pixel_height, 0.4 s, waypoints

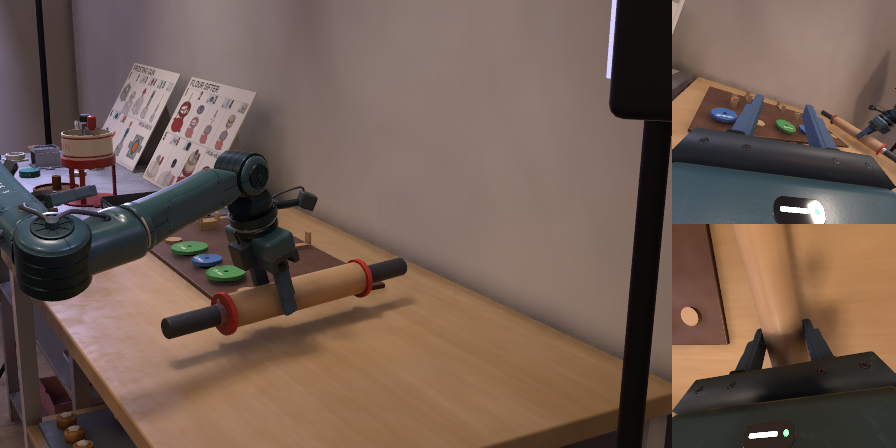R -85 452 1304, 21 95 22, 63 4 -78, 49. L -473 386 1738, 96 -23 15, 11 -20 -97, 56. Base. Camera 508, 0 25 97, 100 0 0

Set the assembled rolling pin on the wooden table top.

R276308043500500500488 L086191121501500500500 B500500500
